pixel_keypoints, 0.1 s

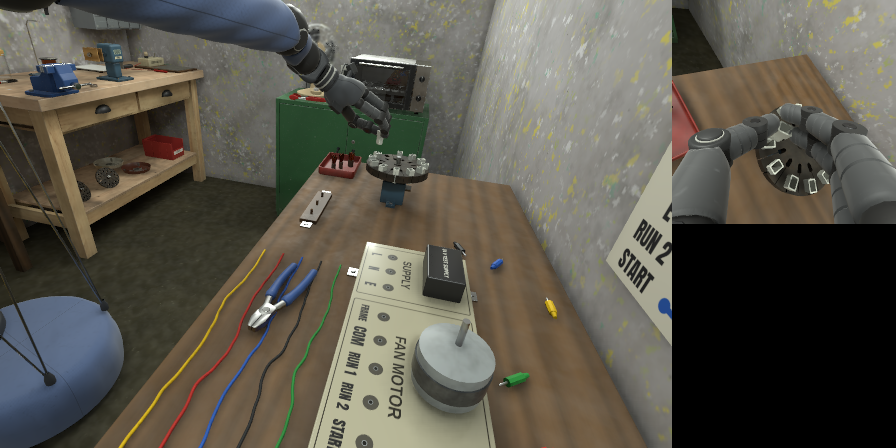R 113 -248 928, 71 46 53, 59 3 -81, 5, tips 0 -16 176, 15 5 176, -15 17 179. Base. Camera 407, 8 -87 -49

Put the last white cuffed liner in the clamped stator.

R517316532547361518552359524t500506498i500500499m500491497 B500500500
